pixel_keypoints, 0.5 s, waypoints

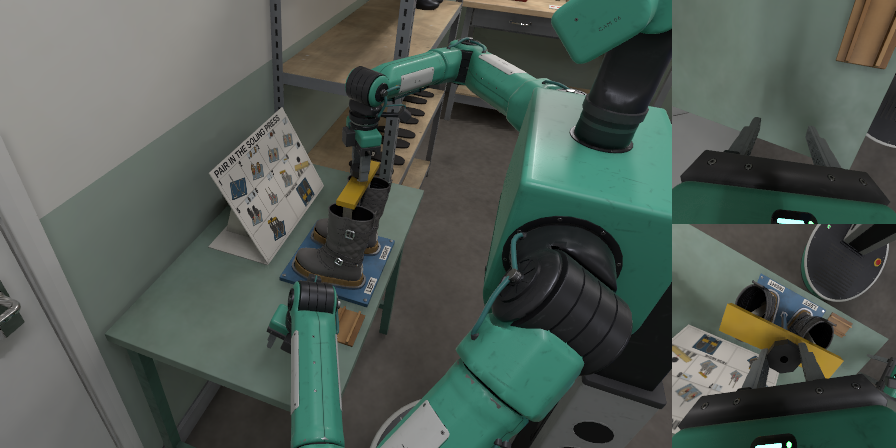R 57 -128 1109, -4 78 63, 29 61 -74, 42. L -102 268 984, -29 62 73, 89 45 -2, 67. Base. Camera 906, 4 -78 -63

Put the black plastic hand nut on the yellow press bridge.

R527354503524413501522430506 L465648500469700500433672500 B500500500
